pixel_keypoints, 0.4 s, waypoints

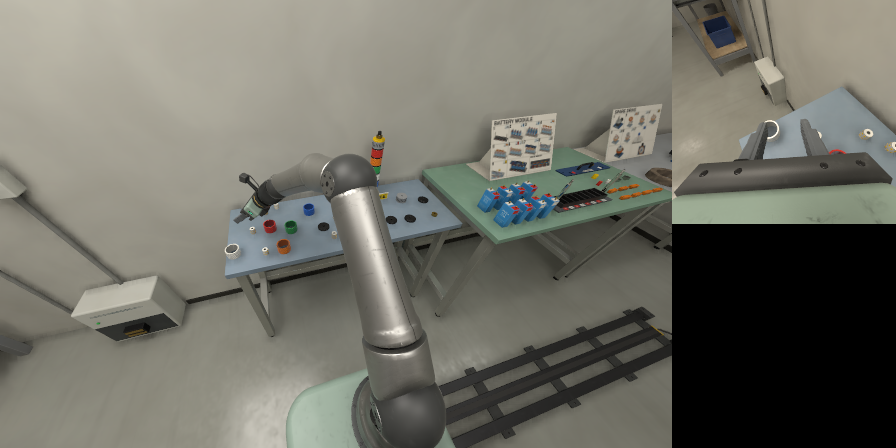R -347 -33 822, -76 38 53, 16 -68 72, 46. Base. Camera 1467, 0 -72 -69

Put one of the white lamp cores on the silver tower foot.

R428486562407513561414496557
